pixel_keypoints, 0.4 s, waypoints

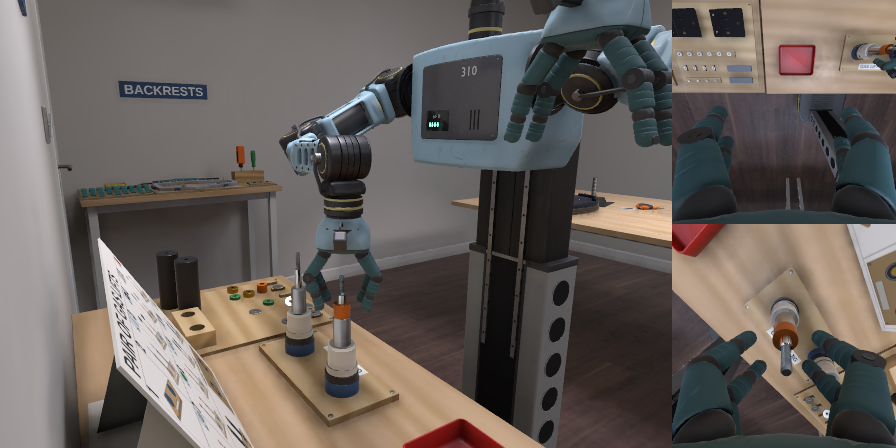R 12 117 707, 0 98 21, -100 -1 6, 56, tips 19 -36 131, 19 36 131, -19 28 132, -19 -28 132. L 242 -92 438, 1 98 21, -51 -18 84, 112, tips 19 66 131, 19 -66 131, -19 -66 131, -19 66 131. Base. Camera 416, 0 -98 -21

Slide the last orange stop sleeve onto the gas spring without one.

R505492501531602501481601501t500498499i500502500m500509500r500491500 L758162500 B500500500
